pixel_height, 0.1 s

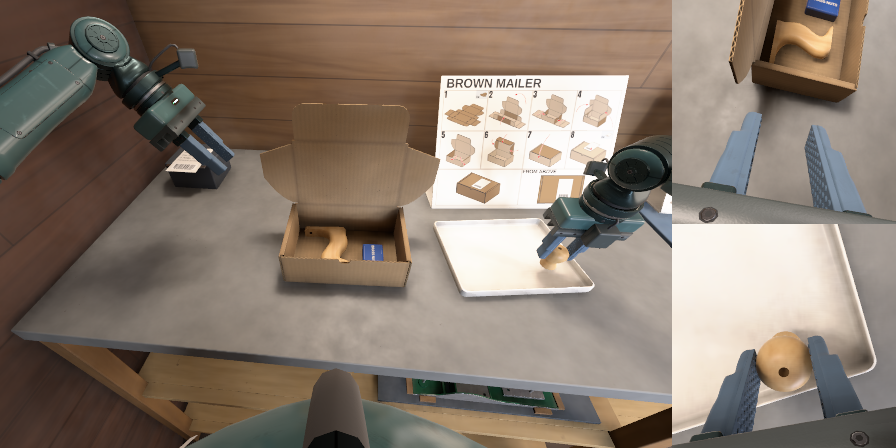R 409 413 365, 1 99 14, 100 0 -10, 36. L -199 270 451, 60 80 -2, -4 0 -100, 34. Base. Head 0 43. Camera 476, 0 68 73, 100 0 0

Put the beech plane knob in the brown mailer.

R553233108500500500490 L220159206 B500500500
